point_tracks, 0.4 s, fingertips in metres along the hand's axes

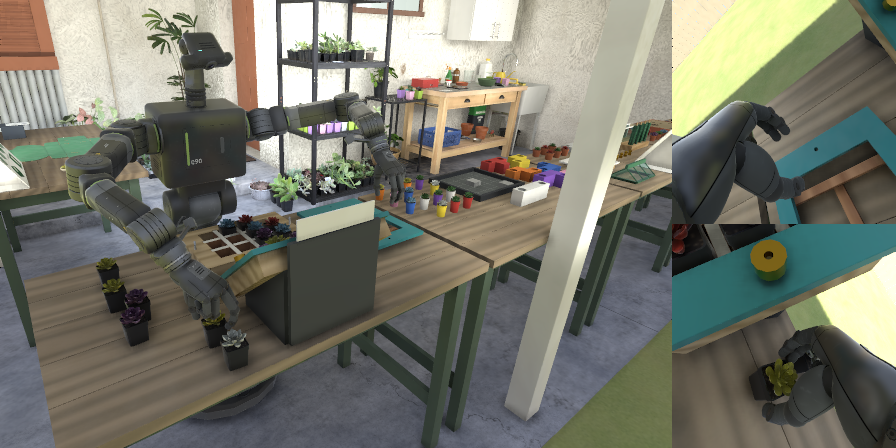R -261 198 911, -3 91 41, 97 13 -21, 64, tips 15 8 124, 24 86 126, 6 86 125, -10 40 66, -21 39 60. L 154 -88 1332, -3 91 41, -61 -34 72, 57, tips 15 -11 124, 23 -83 125, 6 -82 125, -10 -40 66, -21 -39 60. Base. Camera 627, 3 -91 -41
0: (207.0, 267.2, 0.862)
1: (194.4, 313.0, 0.920)
2: (230.2, 319.8, 0.903)
3 thumb: (0.015, 0.008, 0.124)
4 index: (0.024, 0.086, 0.126)
5 middle: (0.006, 0.086, 0.125)
6 ring: (-0.010, 0.040, 0.066)
7 little: (-0.021, 0.039, 0.060)
10: (388.0, 156.8, 1.282)
11: (376.4, 190.9, 1.359)
12: (393.5, 198.3, 1.304)
13 thumb: (0.015, -0.011, 0.124)
14 index: (0.023, -0.083, 0.125)
15 middle: (0.006, -0.082, 0.125)
16 ring: (-0.010, -0.040, 0.066)
17 little: (-0.021, -0.039, 0.060)
base: (0.000, 0.000, 0.000)

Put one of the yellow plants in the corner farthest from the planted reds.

0: (207.3, 270.9, 0.867)
1: (195.4, 316.5, 0.924)
2: (229.7, 323.1, 0.907)
3 thumb: (0.015, 0.011, 0.124)
4 index: (0.024, 0.084, 0.126)
5 middle: (0.006, 0.083, 0.125)
7 little: (-0.022, 0.040, 0.059)
10: (387.9, 156.7, 1.283)
11: (376.3, 190.8, 1.359)
12: (393.5, 198.2, 1.304)
15 middle: (0.006, -0.083, 0.125)
16 ring: (-0.010, -0.040, 0.065)
